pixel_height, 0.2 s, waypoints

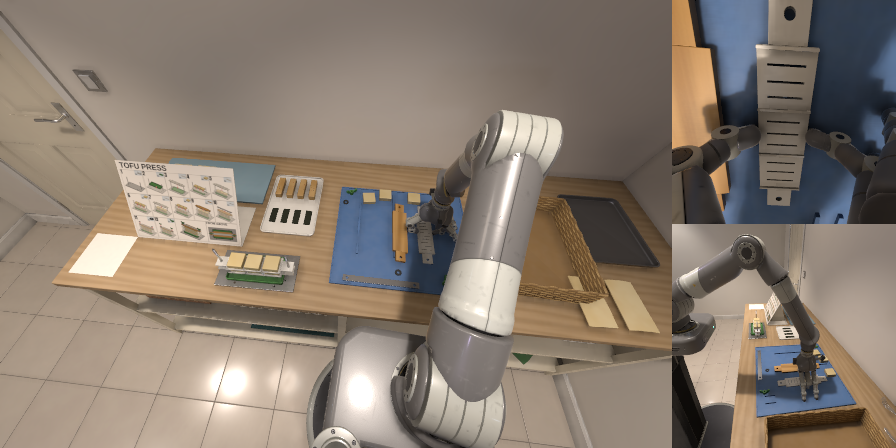R 353 859 564, -1 100 1, 100 1 -10, 50, tips 0 -39 162, 30 116 164, 0 35 164, -30 117 164. Base. Head 10 55. Camera 873, 0 82 58, 100 0 0

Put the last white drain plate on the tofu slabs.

R424232011500500500497t500502500i500493505m500499500r500493505 B500500500
